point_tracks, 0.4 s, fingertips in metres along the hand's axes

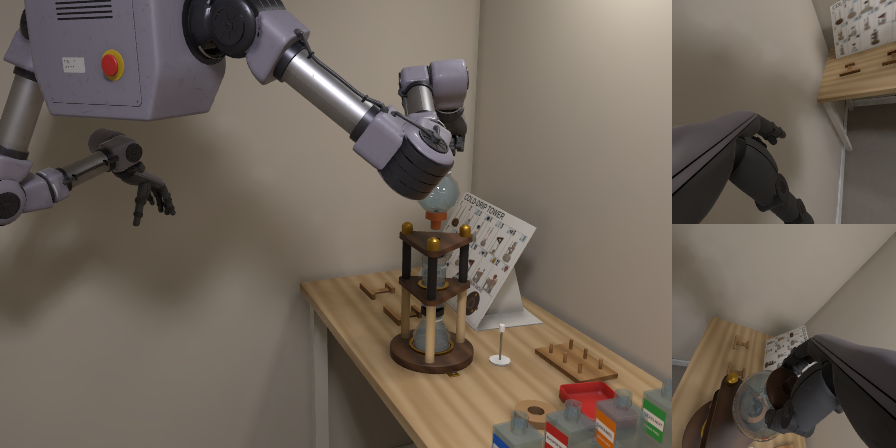R 223 -120 1379, 1 96 27, 16 -27 95, 47, tips 15 16 124, 23 77 125, 5 77 125, -12 42 57, -27 38 52. L -466 -21 1614, 2 96 27, -47 25 -85, 96, tips 15 12 123, 26 -105 124, 5 -106 125, -16 -106 122, -40 -102 103. Base. Camera 706, -1 -96 -27
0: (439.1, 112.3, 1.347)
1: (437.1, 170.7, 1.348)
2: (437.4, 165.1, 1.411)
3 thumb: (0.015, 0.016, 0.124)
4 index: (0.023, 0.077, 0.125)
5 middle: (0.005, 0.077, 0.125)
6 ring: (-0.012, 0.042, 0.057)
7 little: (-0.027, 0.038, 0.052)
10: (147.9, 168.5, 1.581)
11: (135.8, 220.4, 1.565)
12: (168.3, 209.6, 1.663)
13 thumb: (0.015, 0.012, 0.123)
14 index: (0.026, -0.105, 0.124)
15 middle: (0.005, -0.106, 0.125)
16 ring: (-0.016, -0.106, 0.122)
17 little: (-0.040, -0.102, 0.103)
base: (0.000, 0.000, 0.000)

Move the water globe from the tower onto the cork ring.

0: (474.8, 116.7, 1.319)
1: (472.4, 175.7, 1.328)
2: (470.5, 170.8, 1.378)
3 thumb: (0.016, 0.033, 0.121)
4 index: (0.022, 0.069, 0.124)
5 middle: (0.005, 0.068, 0.123)
6 ring: (-0.012, 0.042, 0.056)
7 little: (-0.027, 0.039, 0.052)
10: (148.0, 168.6, 1.581)
11: (135.9, 220.5, 1.565)
12: (168.4, 209.7, 1.663)
